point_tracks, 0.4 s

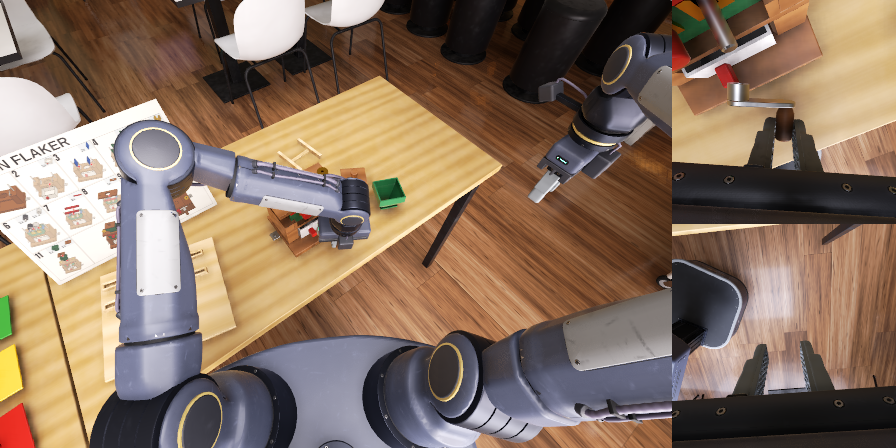R 370 -62 552, 0 54 84, 81 -50 31, 32. L 8 45 776, -9 38 92, 99 -6 12, 17. Base. Camera 732, 0 -54 -84
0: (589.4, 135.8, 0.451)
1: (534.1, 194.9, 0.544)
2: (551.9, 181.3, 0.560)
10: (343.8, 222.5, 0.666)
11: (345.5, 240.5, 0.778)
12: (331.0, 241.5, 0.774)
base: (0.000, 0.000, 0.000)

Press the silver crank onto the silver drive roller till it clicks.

0: (589.3, 135.8, 0.451)
1: (534.0, 195.0, 0.544)
2: (551.8, 181.3, 0.560)
10: (327.4, 231.9, 0.635)
11: (329.9, 249.3, 0.747)
12: (322.0, 251.9, 0.743)
